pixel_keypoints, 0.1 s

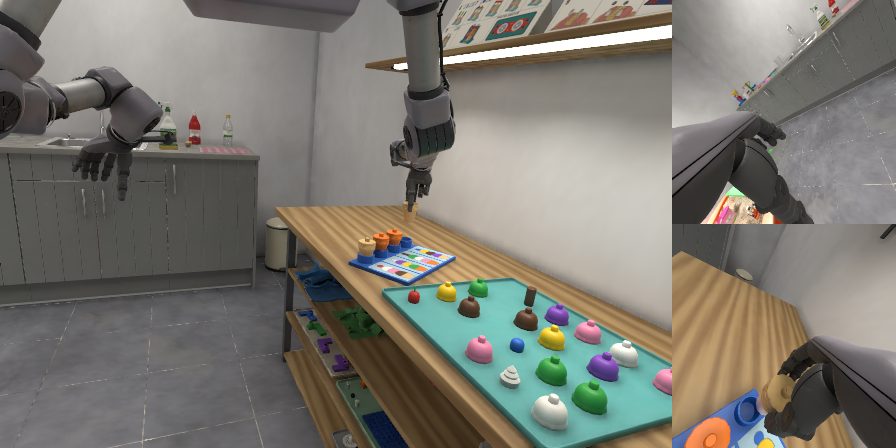R 243 -61 1332, -8 96 27, 18 -26 95, 45, tips 15 14 124, 23 74 126, 5 73 126, -12 41 60, -27 38 54. L -513 -87 924, -30 90 30, 73 43 -54, 96, tips 15 12 123, 26 -105 124, 5 -106 125, -16 -106 122, -40 -102 103. Base. Camera 1211, 8 -96 -27

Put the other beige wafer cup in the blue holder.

R575427506572483511571478501t501507500i500497500m500497500r500500500l500500500 L282365499286456499264428499 B500500500
